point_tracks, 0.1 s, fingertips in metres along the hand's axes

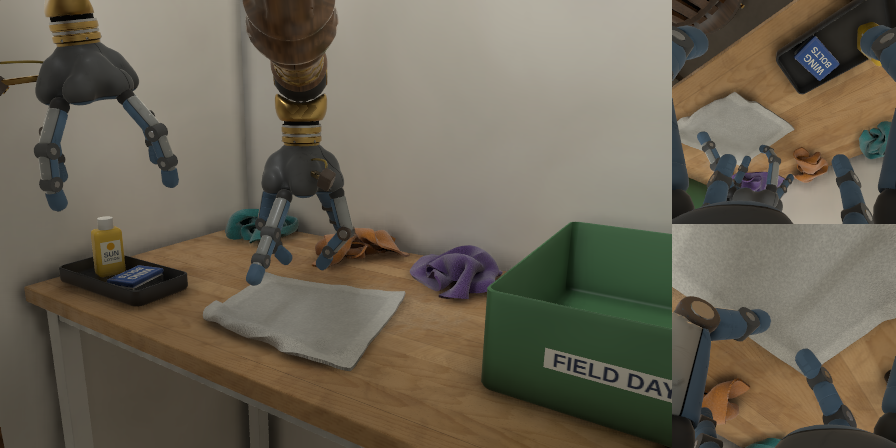R -51 53 891, 0 97 25, -91 -10 40, 43, tips 0 -32 177, 145 0 158, 0 31 176, -145 0 159. L -322 -72 808, 9 92 38, -93 -6 36, 180, tips 0 100 179, 99 0 179, 0 -99 179, -100 0 179. Base. Camera 339, 0 -97 -25
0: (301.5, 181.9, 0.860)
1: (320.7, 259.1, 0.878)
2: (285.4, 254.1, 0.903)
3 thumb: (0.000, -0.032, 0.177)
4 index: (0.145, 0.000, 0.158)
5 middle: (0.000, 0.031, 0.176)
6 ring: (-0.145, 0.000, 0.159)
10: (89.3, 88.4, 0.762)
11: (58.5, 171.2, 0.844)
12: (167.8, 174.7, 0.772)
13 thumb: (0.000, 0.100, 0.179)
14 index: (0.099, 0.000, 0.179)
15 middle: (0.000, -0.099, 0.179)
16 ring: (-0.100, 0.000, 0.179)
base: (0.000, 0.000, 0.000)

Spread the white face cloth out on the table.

0: (286.8, 180.7, 0.850)
1: (307.4, 258.8, 0.868)
2: (270.2, 254.0, 0.892)
3 thumb: (0.000, -0.032, 0.179)
4 index: (0.146, 0.000, 0.157)
5 middle: (0.000, 0.032, 0.178)
6 ring: (-0.147, 0.000, 0.158)
10: (80.5, 86.0, 0.762)
11: (51.3, 169.0, 0.845)
12: (159.9, 172.0, 0.772)
14 index: (0.100, 0.000, 0.179)
15 middle: (0.000, -0.100, 0.179)
